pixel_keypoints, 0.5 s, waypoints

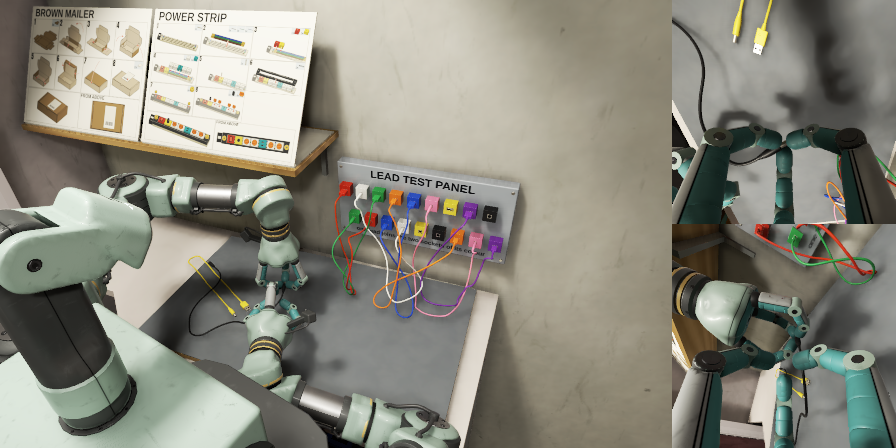R -128 154 964, -1 -48 88, -2 88 48, 22, tips 0 -19 133, 17 9 132, -16 10 133. L -116 141 1041, 6 81 58, 1 -59 81, 7, tips 0 12 132, 10 -5 131, -10 -5 131. Base. Camera 799, -6 -83 -56

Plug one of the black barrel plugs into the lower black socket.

R445646570449580562444605563t500500500i499500500m500500500 L442529500449586497448595503t500497499i495503497m506502497 B500500500
